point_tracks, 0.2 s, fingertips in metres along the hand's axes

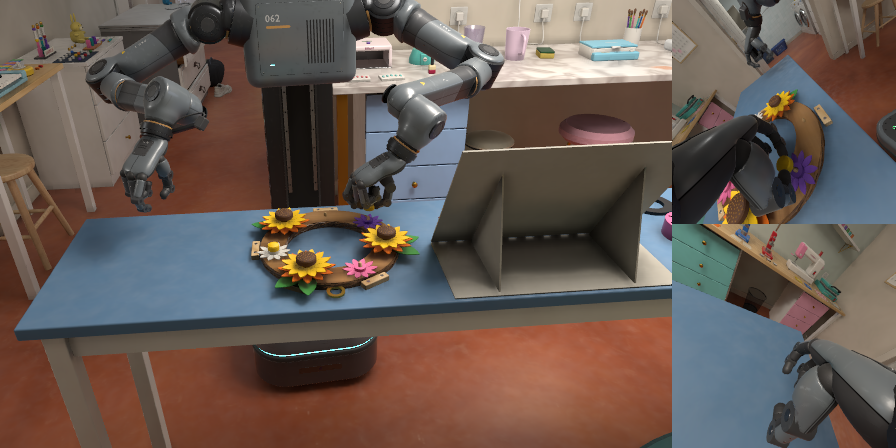R -374 -40 1134, 3 87 48, -43 45 -78, 26, tips 17 17 107, 27 76 109, 6 43 75, -13 40 67. L 70 -30 1166, 2 87 49, 97 -13 20, 8, tips 17 -29 107, 25 -63 109, 6 -45 64, -13 -42 57. Base. Camera 603, -2 -87 -49
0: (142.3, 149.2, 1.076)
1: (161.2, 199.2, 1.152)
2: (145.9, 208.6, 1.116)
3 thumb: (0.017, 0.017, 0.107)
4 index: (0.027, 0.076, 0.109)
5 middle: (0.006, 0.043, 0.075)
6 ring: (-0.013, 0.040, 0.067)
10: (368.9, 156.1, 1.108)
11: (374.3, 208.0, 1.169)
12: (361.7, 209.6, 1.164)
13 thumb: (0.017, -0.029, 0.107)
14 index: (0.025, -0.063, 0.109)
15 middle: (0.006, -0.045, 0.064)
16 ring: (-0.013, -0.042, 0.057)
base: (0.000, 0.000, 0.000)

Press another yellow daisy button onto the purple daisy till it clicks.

0: (142.4, 149.1, 1.076)
1: (161.3, 199.1, 1.152)
2: (145.8, 208.6, 1.115)
4 index: (0.026, 0.076, 0.109)
6 ring: (-0.013, 0.040, 0.066)
10: (368.5, 160.6, 1.113)
11: (372.2, 212.2, 1.174)
12: (363.2, 213.4, 1.170)
13 thumb: (0.018, -0.036, 0.105)
14 index: (0.024, -0.056, 0.106)
16 ring: (-0.013, -0.041, 0.057)
